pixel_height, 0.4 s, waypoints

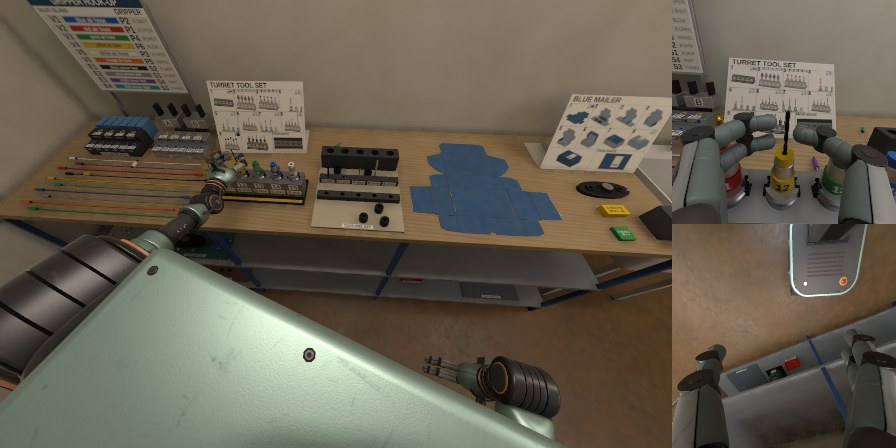R 308 690 -18, 0 100 1, -91 0 42, 126, tips 0 -75 146, 12 74 147, -12 74 147. L -377 544 661, 8 1 100, 100 -1 -8, 16, tips 0 17 130, 12 -15 130, -12 -16 131. Base. Head 24 57. Camera 737, 0 84 55, 100 0 0

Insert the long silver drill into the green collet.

R456378047t500500500i500500500m500500500 L231154196500500500501t500500500i500498501m500499500 B500500500 E500500
